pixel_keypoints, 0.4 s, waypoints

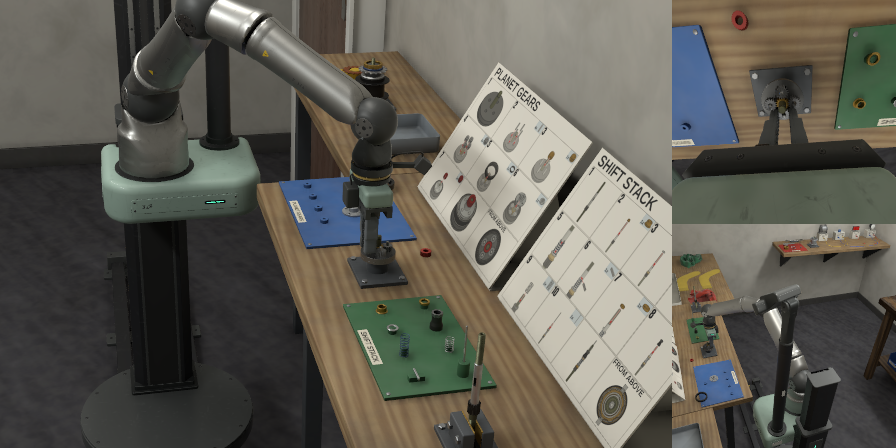R 55 33 1733, -3 89 45, 23 45 -86, 14. Base. Camera 865, 3 -89 -45

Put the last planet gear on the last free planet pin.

R534426498527511502534531494 B500500500
